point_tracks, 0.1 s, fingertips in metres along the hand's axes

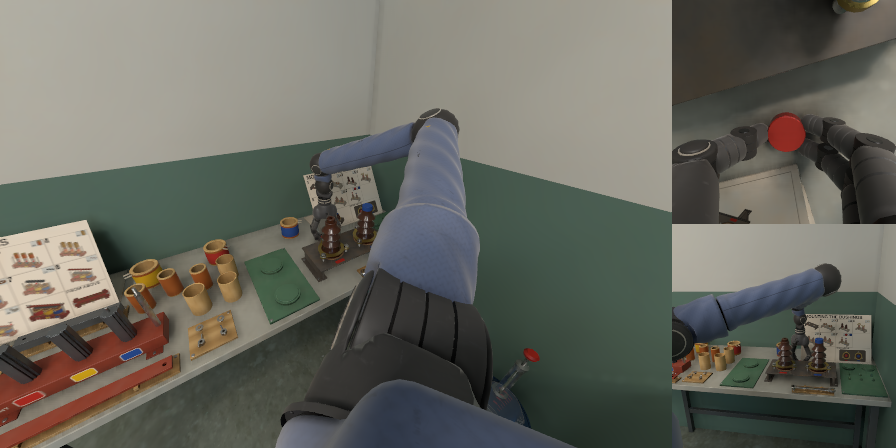R -50 57 1087, 0 85 53, -98 12 -19, 33, tips 0 -28 176, 15 28 178, -15 27 177. Base. Head -68 32. Camera 642, 0 -85 -53
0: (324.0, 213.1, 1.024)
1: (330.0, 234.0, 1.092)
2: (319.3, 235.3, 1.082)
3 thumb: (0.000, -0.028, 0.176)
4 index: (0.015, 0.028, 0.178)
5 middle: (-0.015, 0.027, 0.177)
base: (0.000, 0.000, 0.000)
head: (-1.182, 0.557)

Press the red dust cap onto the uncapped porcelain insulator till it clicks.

0: (324.0, 213.3, 1.024)
1: (328.4, 234.3, 1.091)
2: (320.8, 235.3, 1.084)
3 thumb: (0.000, -0.010, 0.170)
4 index: (0.015, 0.012, 0.174)
5 middle: (-0.015, 0.013, 0.173)
head: (-1.180, 0.558)
